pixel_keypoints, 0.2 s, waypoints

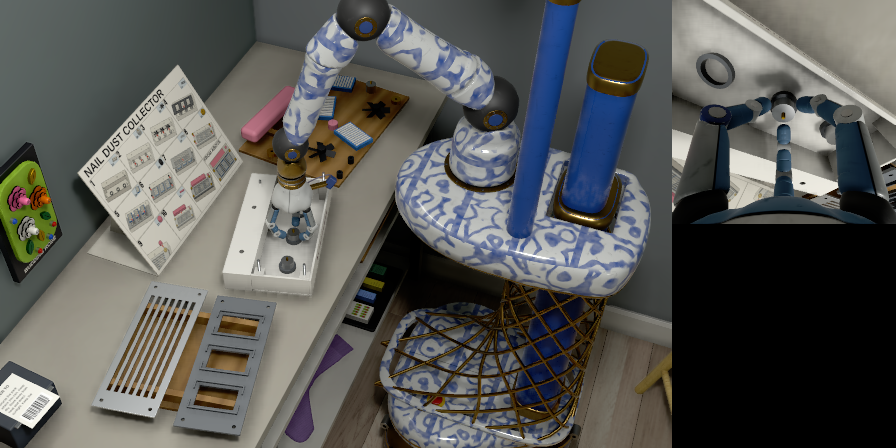R -94 13 1998, -1 70 71, -13 71 -70, 34, tips 0 -25 146, 22 12 146, -22 12 146. Base. Camera 1462, -1 -71 -71

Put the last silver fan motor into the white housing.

R456439493459484495454512492t500498501i502501501m499501500 B500500500
